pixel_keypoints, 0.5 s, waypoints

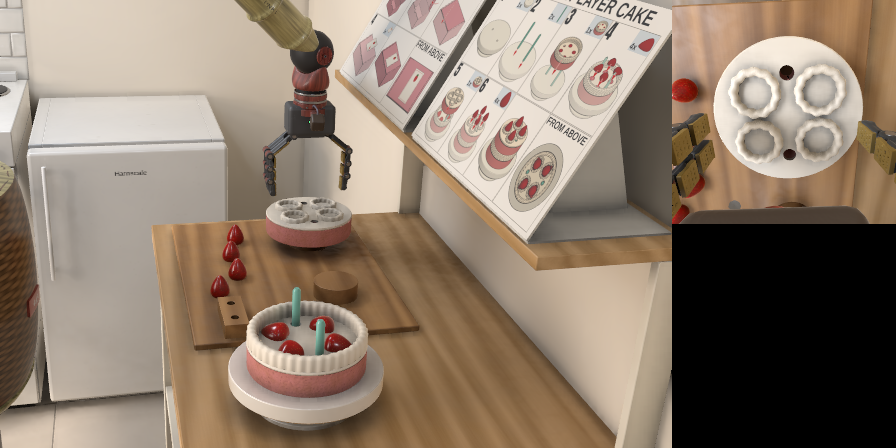R -57 -66 1737, -4 92 39, 97 -6 24, 132. Base. Camera 1611, 4 -92 -38

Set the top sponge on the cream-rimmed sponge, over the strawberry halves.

R471389507433477507507470507 B500500500
